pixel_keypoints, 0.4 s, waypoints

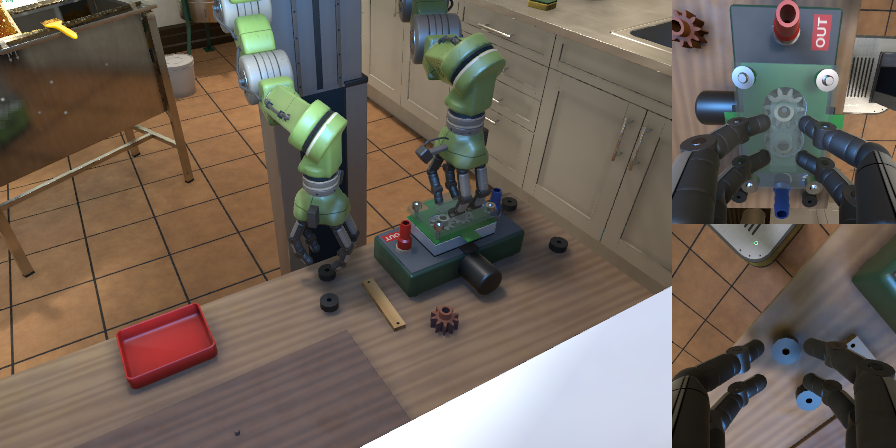R -20 56 956, 3 79 61, 95 17 -26, 34, tips 18 -25 146, 18 25 146, -18 25 146, -18 -25 147. L 213 -41 945, 3 79 62, -46 -54 71, 24, tips 18 20 146, 18 -20 146, -18 -20 146, -18 19 146. Base. Camera 1548, -3 -79 -61

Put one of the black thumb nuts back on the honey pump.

R485465500474540501503549499t500500500i500500500m500500500r500499500 L623381504611462498621474509t500494498i500511496m500513495r500487495 B500500500
